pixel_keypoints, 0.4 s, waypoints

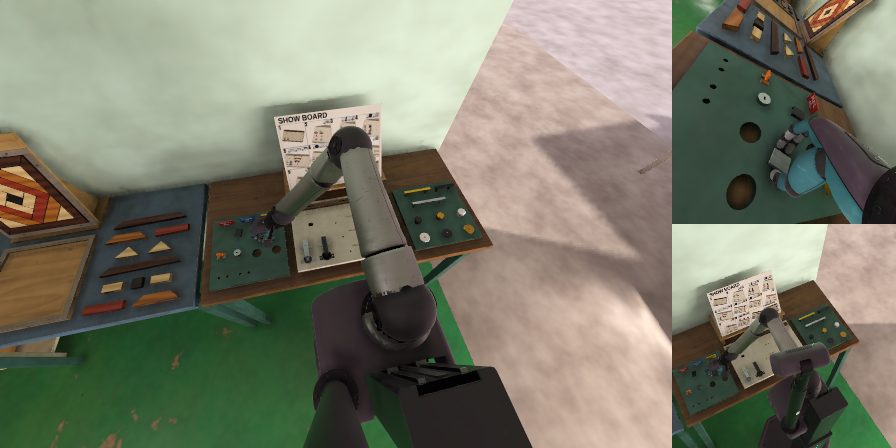R -292 60 955, -1 50 87, -98 -17 9, 33, tips 15 23 124, 24 71 126, 6 72 125, -10 40 66, -21 39 59. Base. Head -12 60. Camera 1752, 0 -50 -87

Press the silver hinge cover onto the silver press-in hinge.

R421499501434522501425520500t500505500i500495500m500495500r499500500l500500500
